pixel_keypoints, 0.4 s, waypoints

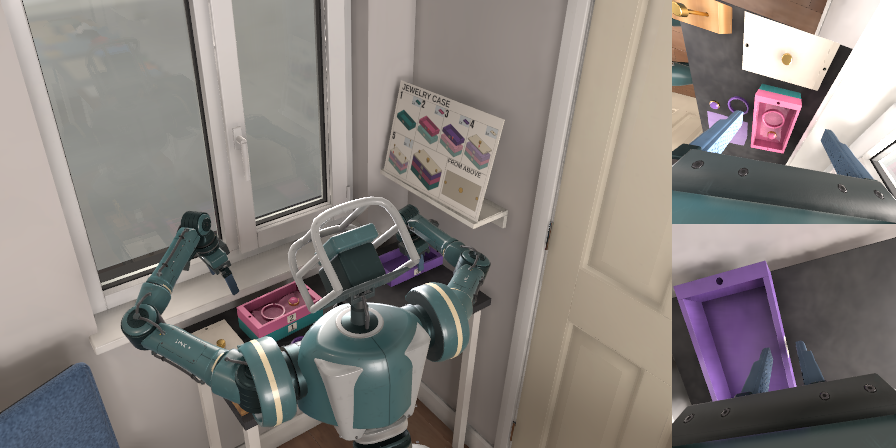R 268 134 2048, 21 76 62, 56 43 -71, 34. L -310 154 1696, 23 74 63, -61 -40 69, 109. Base. Camera 1240, -2 -85 -52

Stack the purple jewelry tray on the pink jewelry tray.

R575521504574556503584567503 L372535500377566500399598500 B500500500
